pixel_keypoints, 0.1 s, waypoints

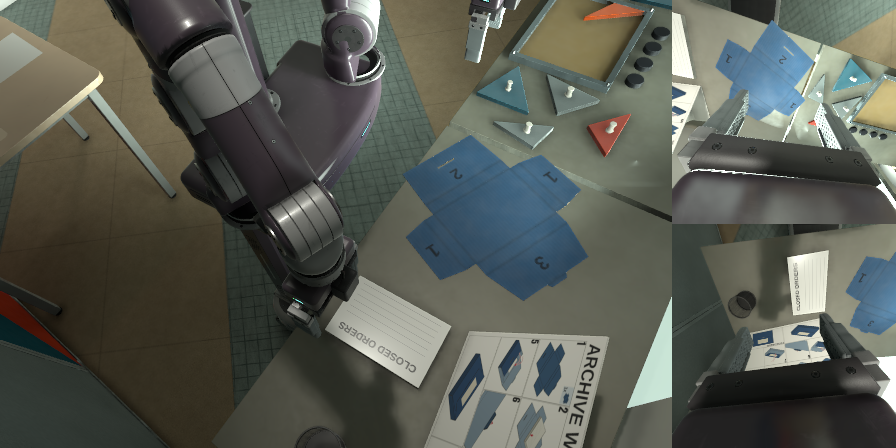R -9 105 631, 10 48 87, 51 -78 37, 94. L 283 -358 843, 10 48 87, 51 -78 37, 94. Base. Camera 1029, -11 -48 -87

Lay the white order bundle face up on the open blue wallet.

R477557500469659500509559500 L656136499654193499632248499 B501501500
